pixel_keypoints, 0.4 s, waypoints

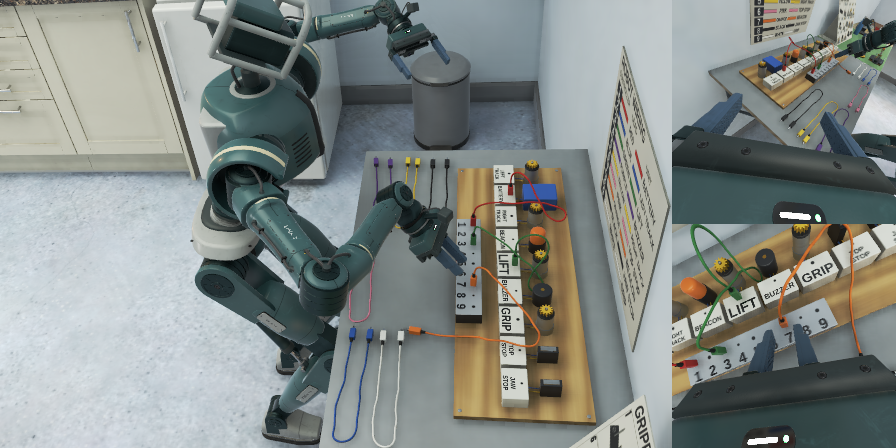R 264 86 1633, 68 66 32, -33 66 -67, 27. L 240 -416 1999, 47 80 -37, -88 39 -29, 110. Base. Camera 1293, -11 -73 -67

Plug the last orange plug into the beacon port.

R592483461612535480606558479 L566216500
